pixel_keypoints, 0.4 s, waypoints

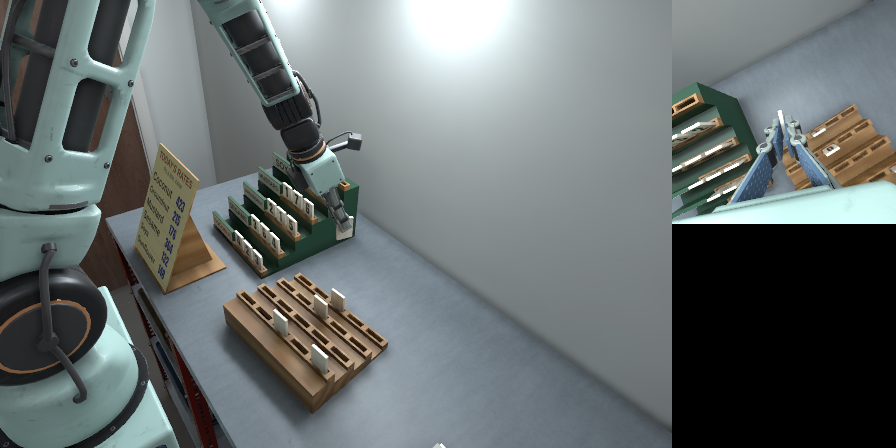R 11 -6 824, 32 65 69, 44 54 -72, 5. Base. Camera 1511, 5 -81 -58

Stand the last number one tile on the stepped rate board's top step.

R492380540494436550501439566 B500500500
